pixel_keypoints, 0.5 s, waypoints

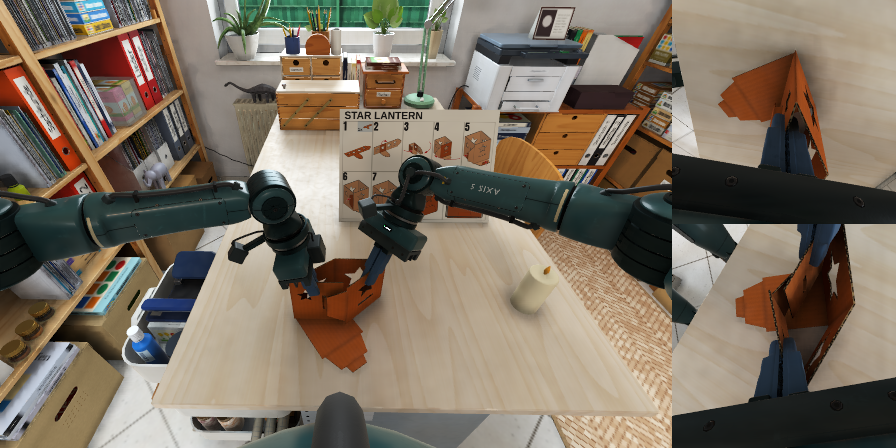R 63 100 565, -39 87 30, -65 -49 57, 2. L -42 116 545, 24 74 63, 2 -65 76, 1. Base. Camera 551, 0 -76 -66

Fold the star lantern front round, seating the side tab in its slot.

R557491512533577514527568508 L456525501478588497477599505 B500500500
